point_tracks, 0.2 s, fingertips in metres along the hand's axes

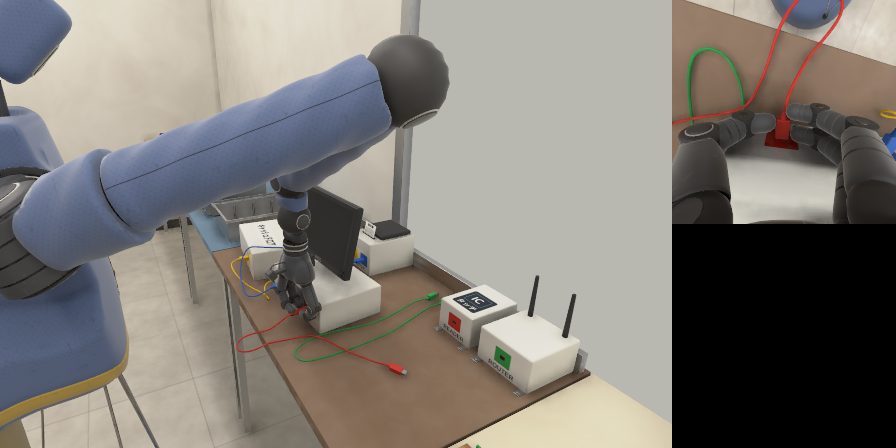R -93 227 1102, 1 92 40, -62 -30 72, 14, tips 0 -21 159, 15 12 161, -15 19 160. Base. Camera 658, 0 -93 -37
0: (296.1, 271.0, 1.055)
1: (302.2, 315.3, 1.090)
2: (294.7, 309.3, 1.115)
3 thumb: (0.000, -0.021, 0.159)
4 index: (0.015, 0.012, 0.161)
5 middle: (-0.015, 0.019, 0.160)
base: (0.000, 0.000, 0.000)

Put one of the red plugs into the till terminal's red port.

0: (296.2, 271.0, 1.055)
1: (300.9, 314.2, 1.095)
2: (296.2, 310.5, 1.110)
3 thumb: (0.000, -0.010, 0.154)
4 index: (0.015, 0.005, 0.156)
5 middle: (-0.015, 0.011, 0.156)
